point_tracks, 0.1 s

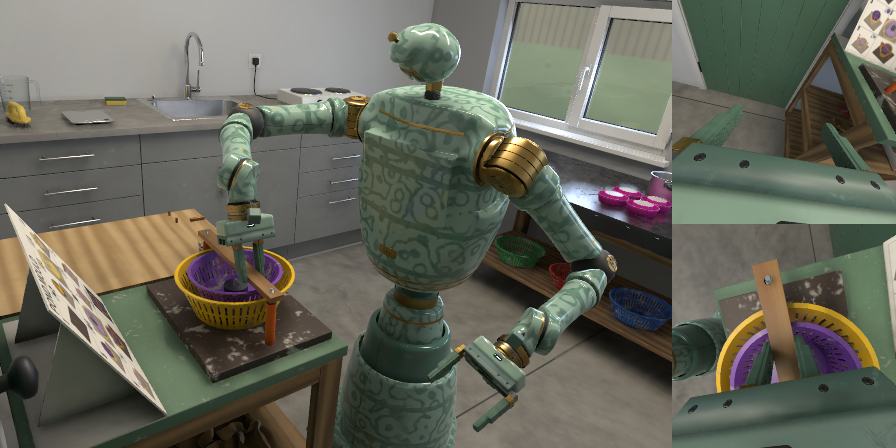R -176 106 1068, 10 98 16, -79 17 -59, 29. L 219 321 935, -80 55 -23, -54 -50 68, 110. Base. Camera 677, 9 -91 -40
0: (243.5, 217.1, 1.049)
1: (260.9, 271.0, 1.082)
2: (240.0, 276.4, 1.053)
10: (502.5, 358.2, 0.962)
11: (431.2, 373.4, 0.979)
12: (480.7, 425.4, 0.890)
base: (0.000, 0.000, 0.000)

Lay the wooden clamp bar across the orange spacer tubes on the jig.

0: (242.5, 219.2, 1.051)
1: (257.5, 273.6, 1.080)
2: (241.7, 277.7, 1.058)
10: (502.5, 358.2, 0.963)
11: (431.2, 373.4, 0.979)
12: (480.7, 425.4, 0.890)
